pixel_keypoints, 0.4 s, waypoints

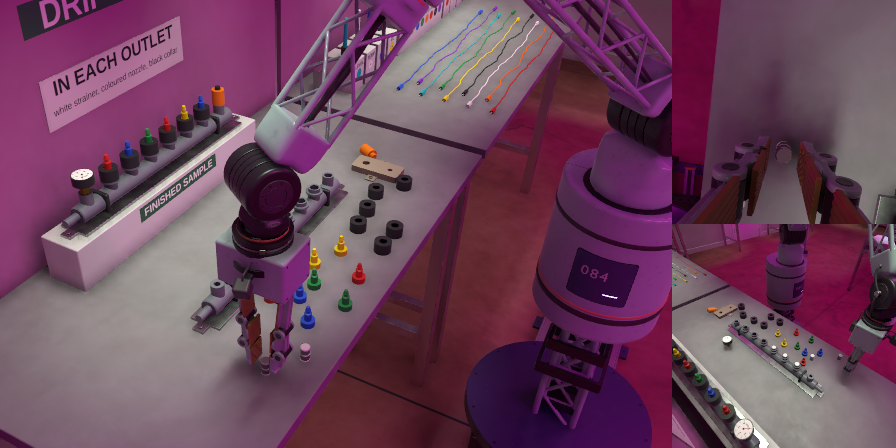R -117 214 1183, -4 81 59, -89 -30 35, 32. Base. Camera 919, 4 -81 -59

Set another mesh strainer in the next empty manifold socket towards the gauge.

R428612501438697503420685498 B500500500
